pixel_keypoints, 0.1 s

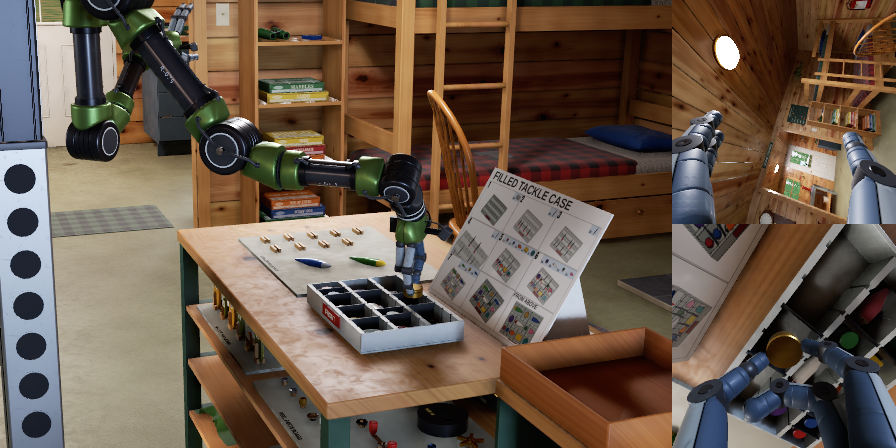R 149 118 2050, -2 97 24, -44 21 -88, 10, tips 0 -25 145, 12 27 147, -12 -22 98. L -409 -537 2880, 35 -51 78, 9 85 51, 126, tips 0 75 145, 12 -74 147, -12 -74 147. Base. Camera 718, 1 -97 -26

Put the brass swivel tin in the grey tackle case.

R575512502575597500571601504t500504499i500494499m500500500 L334238500359250500350177500i500500500m500500500 B500500500
